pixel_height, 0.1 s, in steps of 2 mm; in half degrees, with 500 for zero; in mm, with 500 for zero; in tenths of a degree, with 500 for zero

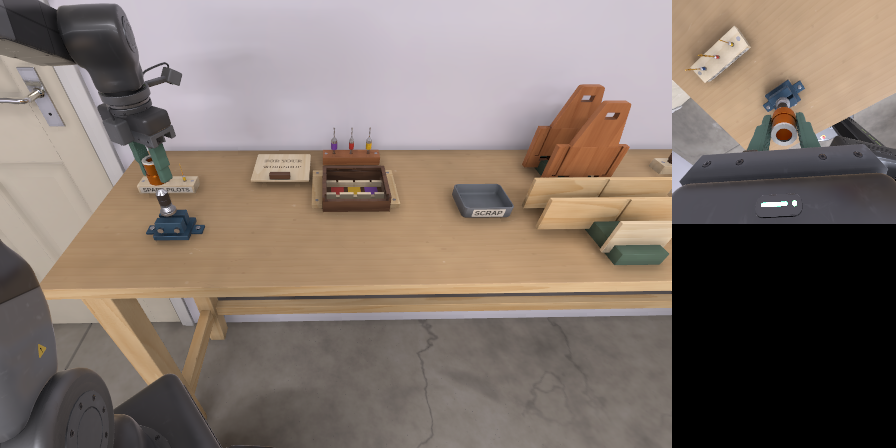R -323 357 540, 0 100 1, 89 0 -46, 34. Base. Camera 1362, 1 67 75, 100 -1 0

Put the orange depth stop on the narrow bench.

R167161508499556501489 B500500500
